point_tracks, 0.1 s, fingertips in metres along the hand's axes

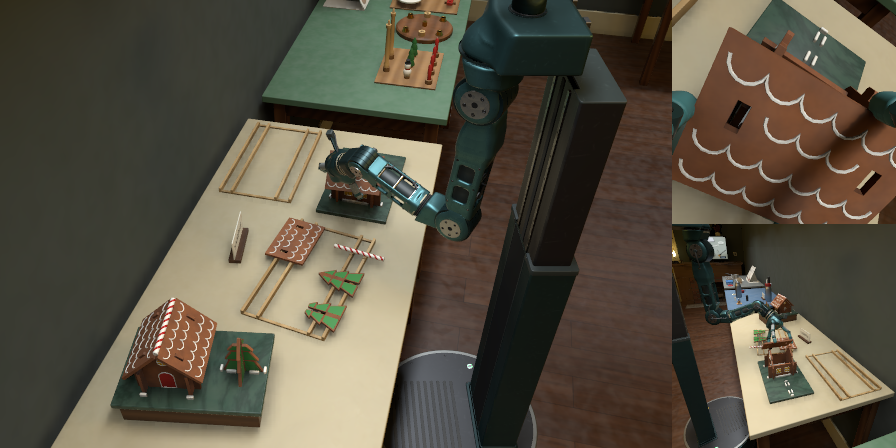R 40 -146 1853, 17 6 98, 98 13 -17, 127, tips 0 -72 153, 62 36 153, -62 36 153. Base. Camera 1284, 0 -74 -68
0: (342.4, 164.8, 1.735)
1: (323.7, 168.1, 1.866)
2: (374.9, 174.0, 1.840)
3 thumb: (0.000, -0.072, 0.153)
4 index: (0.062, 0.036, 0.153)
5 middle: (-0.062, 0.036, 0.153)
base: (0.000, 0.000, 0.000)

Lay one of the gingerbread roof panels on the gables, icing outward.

0: (343.3, 164.7, 1.746)
1: (328.2, 166.7, 1.877)
2: (373.6, 173.4, 1.851)
3 thumb: (0.000, -0.066, 0.154)
4 index: (0.051, 0.031, 0.155)
5 middle: (-0.050, 0.030, 0.155)
